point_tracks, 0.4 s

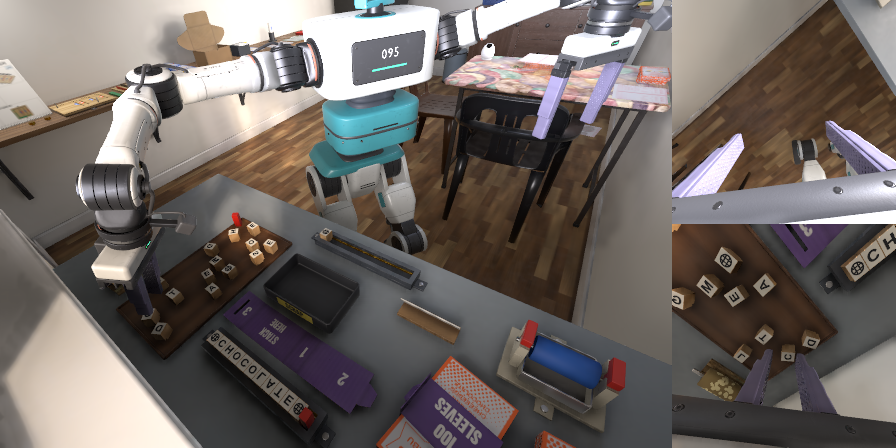R -353 141 575, -20 74 64, 4 66 -75, 36. L 481 -211 638, 8 75 66, -92 31 -25, 128. Camera 526, -8 -75 -66
0: (134.8, 254.8, 0.498)
1: (154.6, 285.4, 0.596)
2: (142.4, 310.2, 0.554)
10: (591.4, 59.7, 0.559)
11: (537.6, 131.0, 0.620)
12: (589.2, 114.9, 0.656)

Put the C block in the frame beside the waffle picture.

0: (130.9, 258.9, 0.498)
1: (147.3, 290.5, 0.593)
2: (137.1, 315.4, 0.551)
